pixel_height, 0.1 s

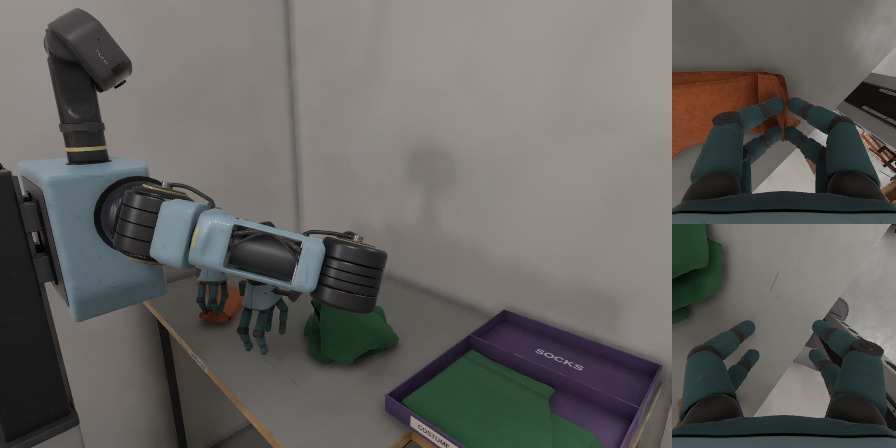R -164 458 738, 0 100 0, -36 0 -93, 59, tips 19 -38 131, 19 37 131, -19 37 131, -19 -37 131. L -366 529 995, -4 95 -30, -11 -30 -95, 2, tips 18 11 129, 19 -8 128, -19 -9 129, -19 8 129. Base. Camera 574, -1 27 96, 100 3 0

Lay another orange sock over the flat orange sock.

R265336116500500500501t500500500i500500500m500500500r500500500 L214306048482500502498t500489495i500515492m500517492r500483491
